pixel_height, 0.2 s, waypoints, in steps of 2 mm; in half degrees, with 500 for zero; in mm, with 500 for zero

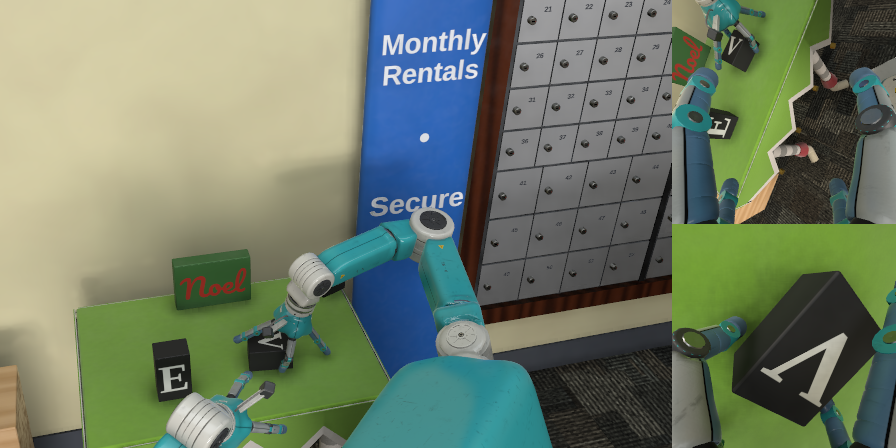R -67 1145 1345, -27 96 10, -12 -14 98, 83, tips 0 -48 123, 97 0 108, 0 48 123, -96 0 108. L -118 998 993, 17 67 72, 97 0 -23, 126, tips 0 73 123, 73 0 123, 0 -73 123, -73 0 123. Camera 1769, 2 53 85, 100 -4 0

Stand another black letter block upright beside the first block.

R280348312500500500482t500511500i500500500m500488500r500500500
